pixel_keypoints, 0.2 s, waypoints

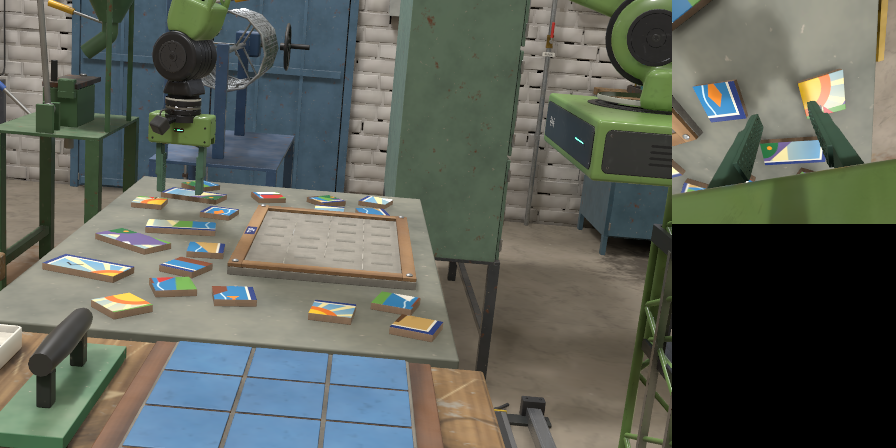R -283 -61 1728, -8 97 23, -99 -10 8, 59. Base. Camera 391, 8 -97 -24

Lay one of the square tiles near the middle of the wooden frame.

R342349500361450500318445500
